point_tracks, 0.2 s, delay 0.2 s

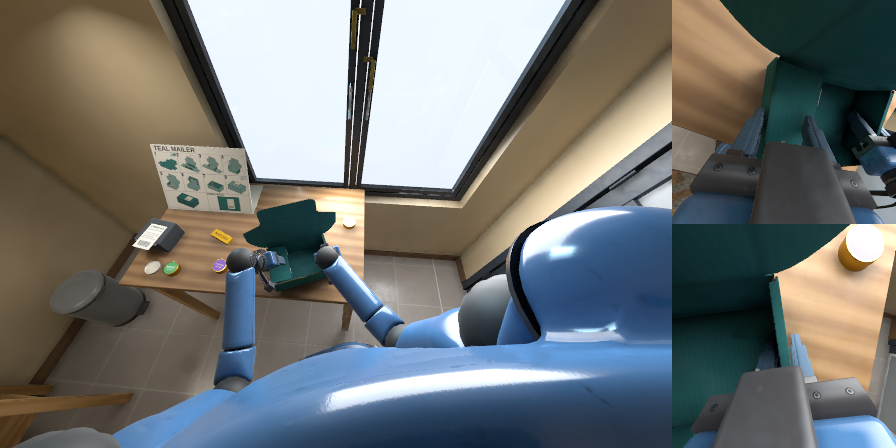R -32 125 933, -2 8 100, 94 -34 5, 21. L -231 152 842, 15 21 97, 92 -39 -6, 56. Base. Camera 862, 0 -57 -82
0: (326.9, 255.0, 0.814)
1: (322.6, 254.7, 0.932)
2: (331.9, 251.3, 0.934)
10: (258.2, 262.0, 0.727)
11: (282.6, 259.7, 0.840)
12: (264.4, 267.2, 0.845)
base: (0.000, 0.000, 0.000)

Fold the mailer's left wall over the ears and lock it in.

0: (327.4, 255.9, 0.819)
1: (323.3, 255.2, 0.938)
2: (332.3, 251.9, 0.940)
10: (269.1, 264.7, 0.745)
11: (281.8, 262.4, 0.867)
12: (267.5, 266.6, 0.858)
